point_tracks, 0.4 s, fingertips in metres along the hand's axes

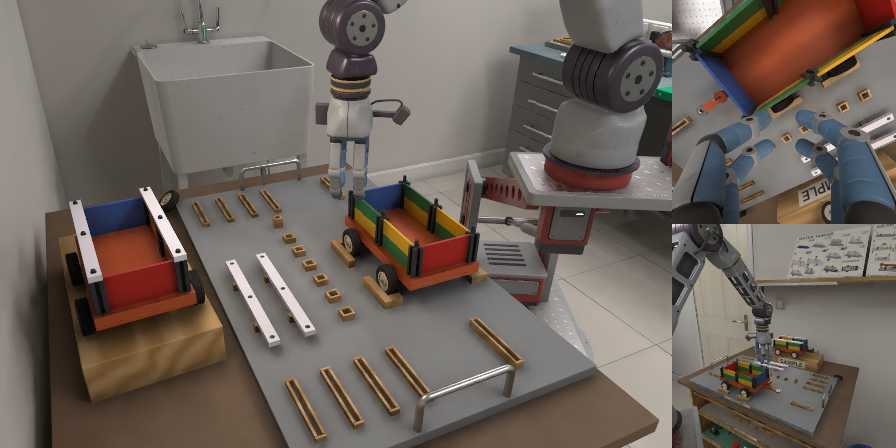R 22 -63 923, 0 87 48, -11 48 -87, 25, tips 18 -21 146, 18 21 146, -18 21 146, -18 -20 146. Base. Camera 546, 1 -87 -48
0: (349.2, 112.8, 0.864)
1: (349.5, 178.5, 0.942)
2: (347.0, 190.3, 0.903)
3 thumb: (0.018, -0.021, 0.146)
4 index: (0.018, 0.021, 0.146)
5 middle: (-0.018, 0.021, 0.146)
6 ring: (-0.018, -0.020, 0.146)
base: (0.000, 0.000, 0.000)

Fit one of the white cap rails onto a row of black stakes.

0: (299.6, 165.3, 0.812)
1: (312.5, 233.0, 0.883)
2: (289.3, 242.8, 0.856)
6 ring: (-0.018, -0.021, 0.146)
